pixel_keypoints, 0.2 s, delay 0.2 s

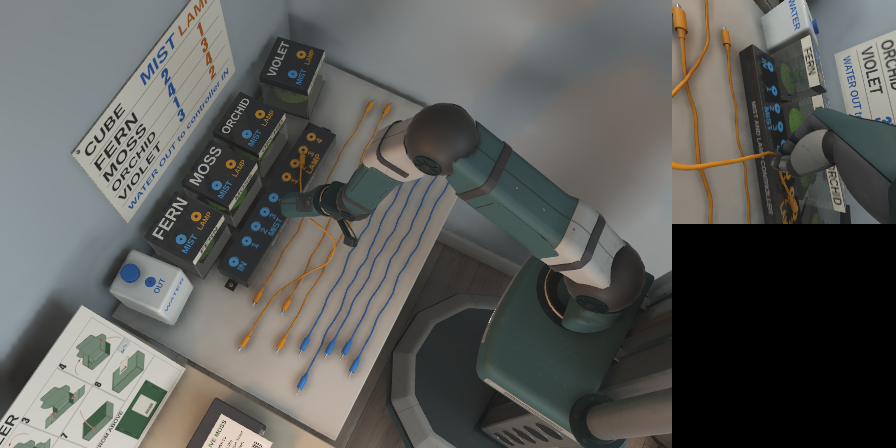R -80 -42 1399, -3 -8 100, -100 2 -2, 0, tips 15 40 125, 17 52 126, 7 45 64. Base. Camera 1361, 2 -37 -93

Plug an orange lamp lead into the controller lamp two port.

R461485507468481506459481506t500508497i501492497m500499500 B500500500
